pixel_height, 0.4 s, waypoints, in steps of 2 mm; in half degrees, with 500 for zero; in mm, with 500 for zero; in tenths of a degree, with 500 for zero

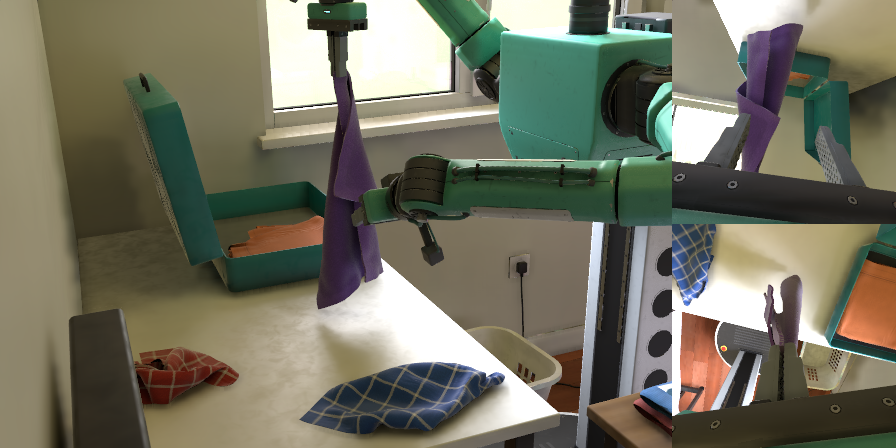R -3 188 1408, -1 100 0, -71 -1 71, 2. L 55 394 1166, -29 47 83, -94 1 -33, 66. Base. Camera 1460, -1 33 94, 100 4 0

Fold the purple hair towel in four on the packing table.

R338069636500500500498
